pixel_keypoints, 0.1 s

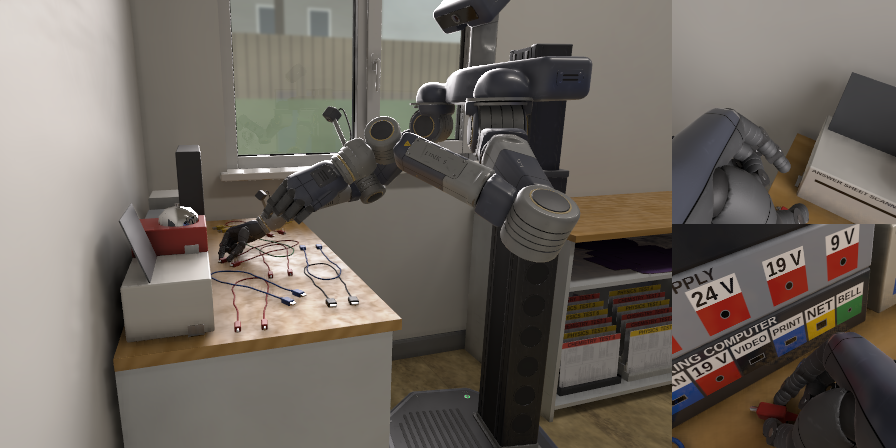R -318 95 1326, -36 81 -46, -87 -11 48, 4, tips 15 32 124, 16 60 126, 6 43 74, -10 40 66, -22 39 59. L -109 -24 864, -61 57 55, 56 -19 81, 18, tips 15 -24 124, 16 -70 125, 6 -43 75, -10 -40 66, -22 -39 60. Base. Camera 1175, 0 -97 -23

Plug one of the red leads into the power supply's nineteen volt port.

R408499501392550502388550499t500504500i501494500m500500500r500500500l500500500 L478419500449476503434482497t500500500i500500500m500500500r500500499l500500500 B500500500
